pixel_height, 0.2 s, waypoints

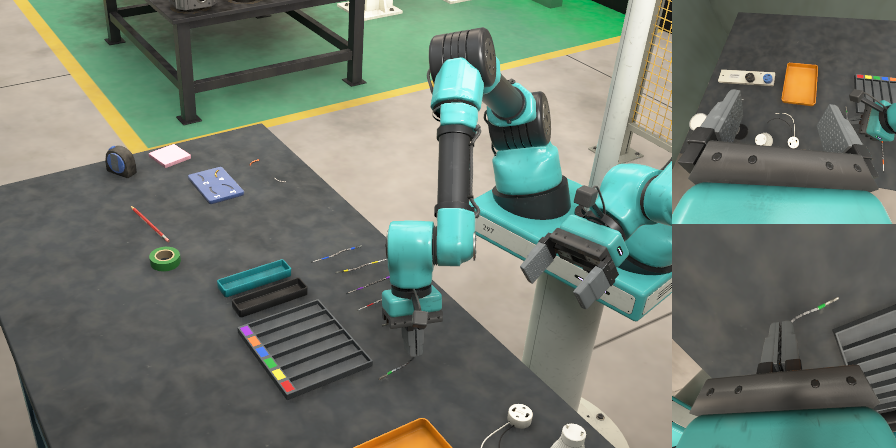R 157 1015 1129, 7 95 -29, -97 0 -24, 1. L 338 756 984, -68 47 -57, -54 20 82, 94. Camera 1066, 1 56 83, 100 -2 0

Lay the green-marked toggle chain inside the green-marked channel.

R400333077514525501499 L556281310
